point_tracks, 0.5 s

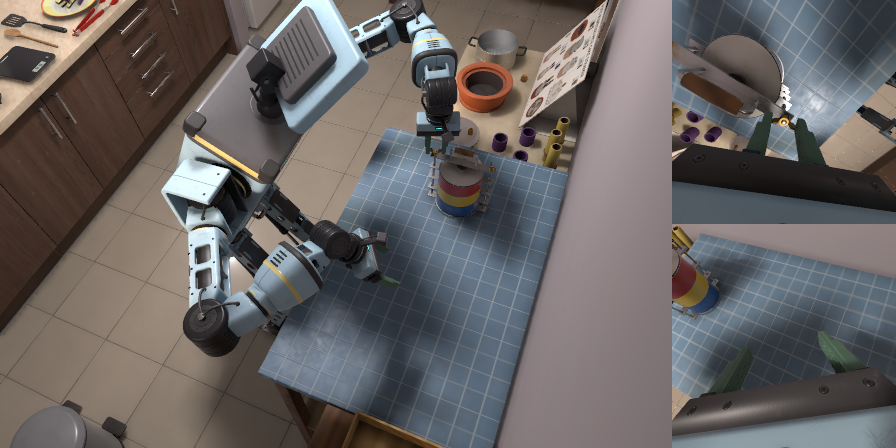R 128 102 1346, 68 33 66, 18 80 -58, 92. L 277 -209 1543, 9 56 82, -99 -1 11, 32. Base. Camera 1376, -9 -57 -82
0: (355.6, 250.5, 1.266)
1: (382.6, 246.1, 1.378)
2: (393.4, 284.8, 1.313)
10: (437.6, 116.6, 1.444)
11: (425.4, 147.8, 1.546)
12: (444.3, 147.7, 1.540)
base: (0.000, 0.000, 0.000)

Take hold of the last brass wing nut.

0: (355.6, 250.4, 1.266)
1: (382.6, 246.1, 1.378)
2: (393.4, 284.8, 1.313)
10: (437.5, 116.7, 1.445)
11: (431.0, 143.0, 1.555)
12: (438.6, 153.0, 1.532)
